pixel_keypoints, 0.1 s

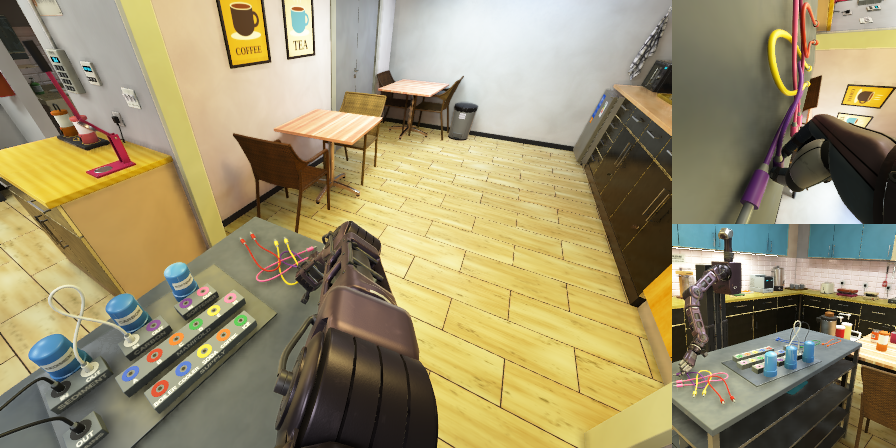R -37 153 917, 57 26 78, -63 -47 62, 3, tips 12 28 104, 13 51 106, 6 37 58, -8 34 51, -18 33 46. Base. Head -78 37. Camera 687, 0 -80 -60

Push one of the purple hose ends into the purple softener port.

R465557501489567504487563497t502516495i503483494m500500498r500501498l500501498 B500500500
